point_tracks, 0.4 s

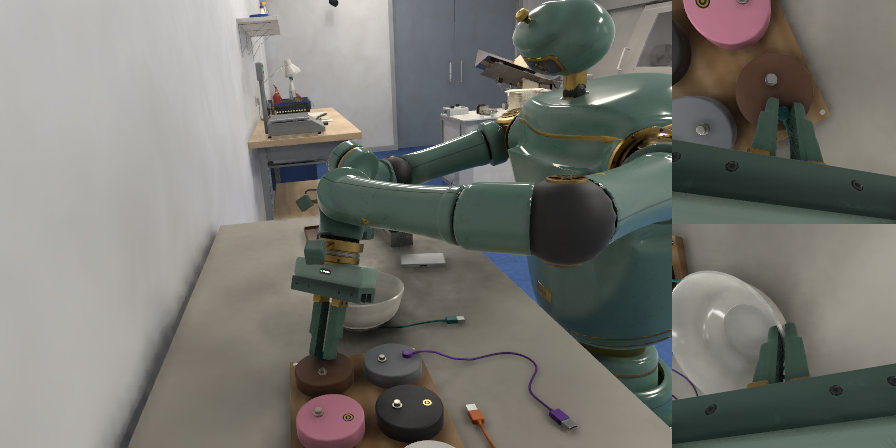R 15 100 873, -8 99 -8, -31 5 95, 4. L -17 173 676, -15 99 -4, -83 -10 55, 13. Camera 419, -8 -95 -31
0: (348.7, 212.6, 0.883)
1: (345.8, 279.2, 0.862)
2: (341.5, 278.4, 0.885)
10: (335.3, 261.5, 0.681)
11: (313.1, 344.4, 0.685)
12: (332.4, 350.0, 0.667)

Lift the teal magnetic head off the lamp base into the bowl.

0: (346.9, 200.5, 0.905)
1: (343.7, 265.2, 0.885)
2: (340.1, 264.9, 0.904)
10: (335.5, 261.3, 0.681)
11: (317.0, 345.3, 0.681)
12: (328.8, 348.7, 0.670)
